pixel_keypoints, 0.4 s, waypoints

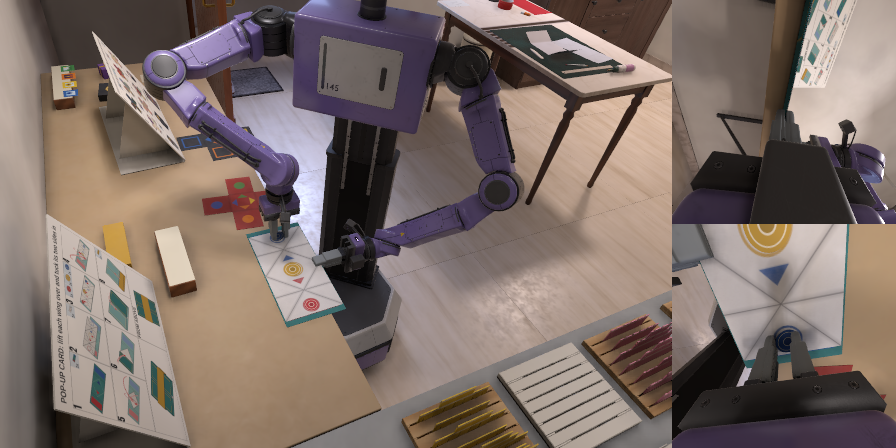R -152 23 1298, -8 74 67, -91 22 -35, 22. L -47 99 1252, -90 23 -36, 8 -73 -68, 1. Base. Camera 1726, 8 -73 -68

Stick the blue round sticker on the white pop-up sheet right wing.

R443462502448511501436515503 L522538500481552502481557498 B500500500
